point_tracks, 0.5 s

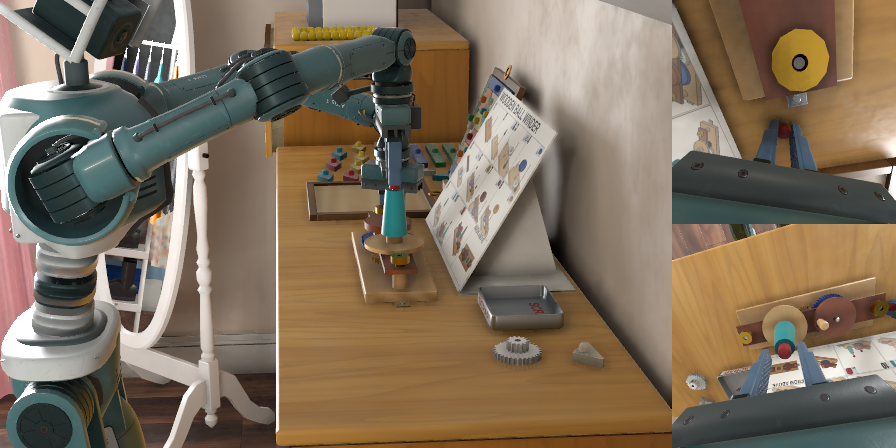R 95 -81 1844, 3 96 27, -5 -27 96, 36. L 108 2 2155, 1 96 29, -93 -10 36, 17. Base. Camera 1660, -1 -96 -28
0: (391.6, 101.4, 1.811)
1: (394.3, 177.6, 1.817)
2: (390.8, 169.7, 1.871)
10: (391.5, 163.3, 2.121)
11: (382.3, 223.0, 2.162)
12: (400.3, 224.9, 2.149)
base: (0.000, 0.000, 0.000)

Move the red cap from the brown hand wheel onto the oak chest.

0: (392.0, 106.8, 1.815)
1: (394.8, 182.8, 1.821)
2: (391.3, 174.8, 1.875)
10: (391.6, 163.1, 2.120)
11: (386.1, 223.2, 2.158)
12: (396.0, 224.3, 2.151)
